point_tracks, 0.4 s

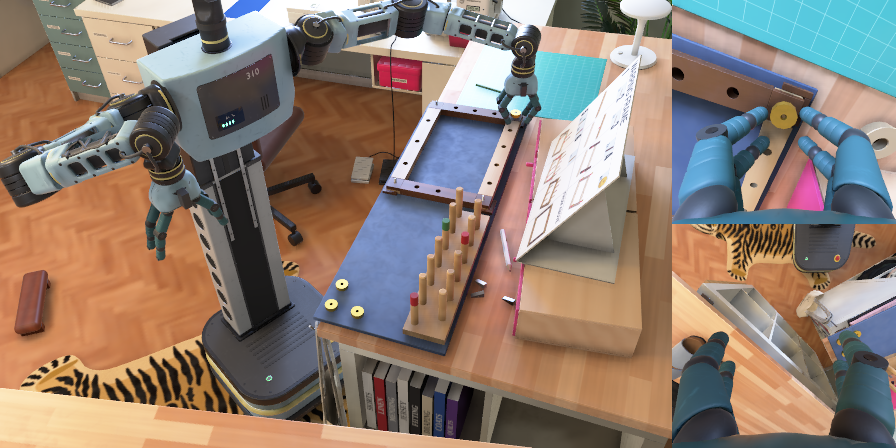R -274 13 1235, 8 72 69, 78 -47 40, 112, tips 19 -66 131, 19 66 131, -19 66 131, -19 -66 131. L 493 -295 1824, 8 73 68, 100 -2 -9, 32, tips 19 24 131, 19 -24 131, -19 -24 131, -19 24 131. Base. Camera 2049, -9 -72 -69
0: (169.8, 180.1, 1.153)
1: (154.5, 247.4, 1.208)
2: (216.8, 213.3, 1.261)
3: (0.019, -0.066, 0.131)
4: (0.019, 0.066, 0.131)
5: (-0.019, 0.066, 0.131)
6: (-0.019, -0.066, 0.131)
10: (520.8, 76.2, 1.742)
11: (525.7, 114.4, 1.822)
12: (506.1, 115.0, 1.827)
13: (0.019, 0.024, 0.131)
14: (0.019, -0.024, 0.131)
15: (-0.019, -0.024, 0.131)
16: (-0.019, 0.024, 0.131)
base: (0.000, 0.000, 0.000)

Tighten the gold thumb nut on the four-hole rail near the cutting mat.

0: (169.7, 180.1, 1.152)
1: (154.5, 247.4, 1.208)
2: (216.8, 213.2, 1.261)
10: (526.2, 73.5, 1.749)
11: (524.2, 107.0, 1.847)
12: (518.6, 117.3, 1.814)
13: (0.019, 0.024, 0.132)
14: (0.019, -0.025, 0.131)
15: (-0.019, -0.025, 0.131)
